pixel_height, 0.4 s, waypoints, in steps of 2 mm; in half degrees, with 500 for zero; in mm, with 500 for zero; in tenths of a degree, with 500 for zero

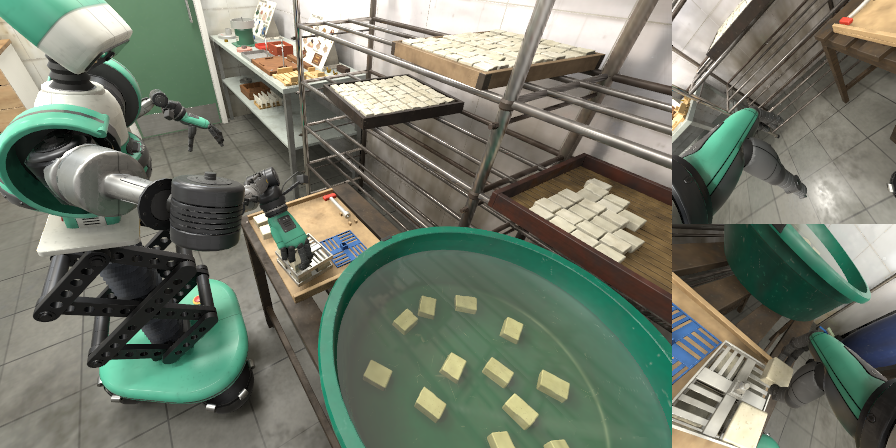R -99 616 571, 0 100 0, 62 0 -78, 38, tips 16 20 124, 23 73 125, 6 73 125, -10 41 62, -21 40 56. L -509 576 1129, 0 100 0, -91 0 -42, 96, tips 15 12 123, 21 -106 124, 4 -106 125, -13 -107 122, -28 -104 102. Base. Camera 1390, 0 66 75, 100 0 0

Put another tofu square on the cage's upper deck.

R299259375500500500496t499502500i501498501m500499500r500500500l501500501 L205145407 B500500500
